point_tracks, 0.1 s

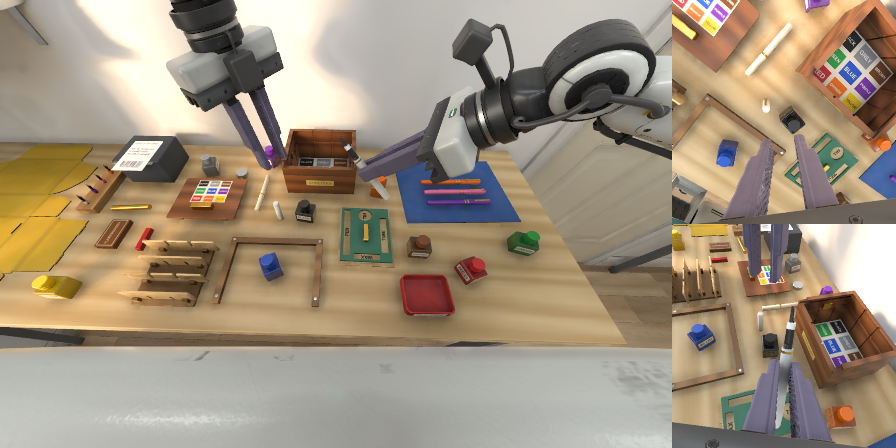R 58 -95 393, -64 15 75, 42 -75 51, 12. L -115 -122 402, 15 57 80, 67 -66 34, 26. Base. Head 0 56. Camera 454, 0 -56 -83
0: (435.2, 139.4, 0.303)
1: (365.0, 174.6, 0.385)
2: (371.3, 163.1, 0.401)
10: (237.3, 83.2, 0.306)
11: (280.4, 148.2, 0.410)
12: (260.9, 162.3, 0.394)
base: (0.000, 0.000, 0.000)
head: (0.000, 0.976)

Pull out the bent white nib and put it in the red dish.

0: (435.1, 139.3, 0.303)
1: (366.2, 172.3, 0.388)
2: (370.2, 165.1, 0.398)
10: (239.5, 57.9, 0.293)
11: (297.8, 129.9, 0.382)
12: (276.5, 145.6, 0.375)
head: (-0.002, 0.976)
